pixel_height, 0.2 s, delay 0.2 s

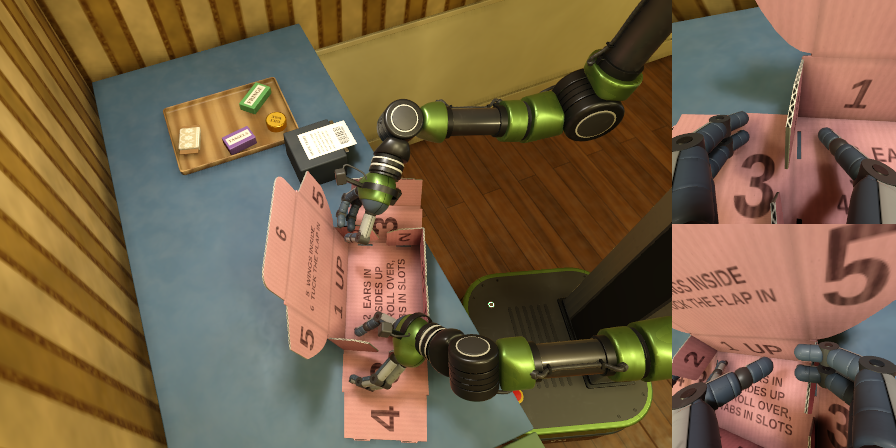R -7 831 478, -50 80 -33, -14 30 94, 20, tips 0 -19 130, 12 18 131, -12 17 130. L 19 899 262, -75 66 -2, 4 9 100, 76, tips 0 47 146, 12 -46 146, -12 -46 147. Base. Camera 921, -3 86 52, 100 3 0

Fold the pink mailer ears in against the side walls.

R362239074504503510501t500500500i500500500m500501500 L361356009499500500503t500504500i500501500m500501501 B500500500
